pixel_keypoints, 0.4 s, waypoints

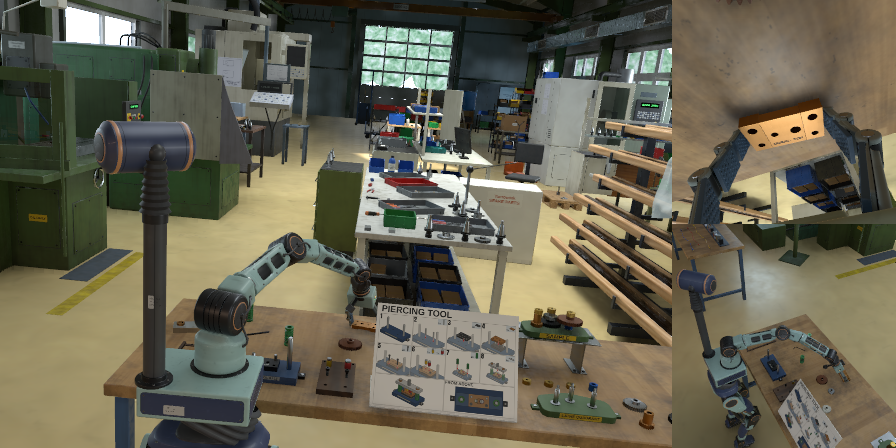R 109 374 2258, 10 76 65, -95 -11 28, 93. Base. Camera 906, 8 -97 -23

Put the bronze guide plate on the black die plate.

R511587485526622489499628472 B500500500
